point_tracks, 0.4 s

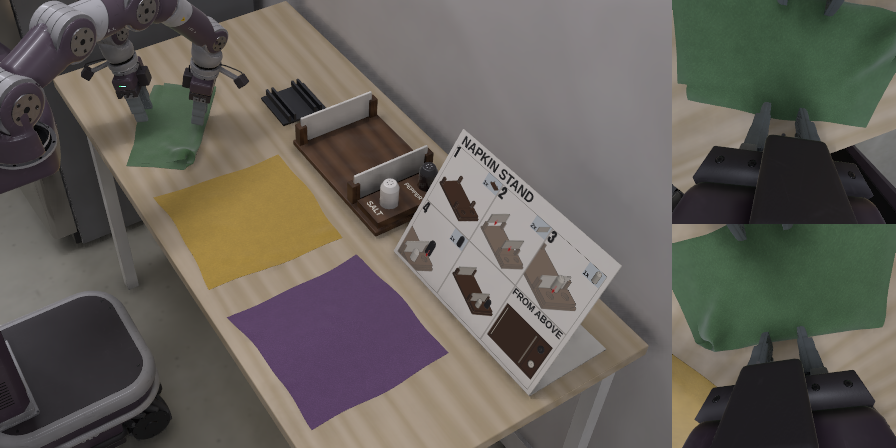R -321 -260 2153, -20 68 71, 7 -71 70, 37. L -455 -268 2160, 18 70 69, -7 71 -70, 37. Base. Camera 1404, 0 -70 -72
0: (203.8, 71.9, 2.068)
1: (196.4, 120.0, 2.133)
2: (200.6, 105.0, 2.173)
10: (125.0, 68.0, 2.077)
11: (139.6, 117.1, 2.140)
12: (145.0, 102.0, 2.180)
base: (0.000, 0.000, 0.000)

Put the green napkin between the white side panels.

0: (205.0, 78.1, 2.080)
1: (197.5, 125.7, 2.145)
2: (201.7, 110.5, 2.185)
10: (125.9, 74.2, 2.090)
11: (140.8, 122.8, 2.153)
12: (146.1, 107.6, 2.193)
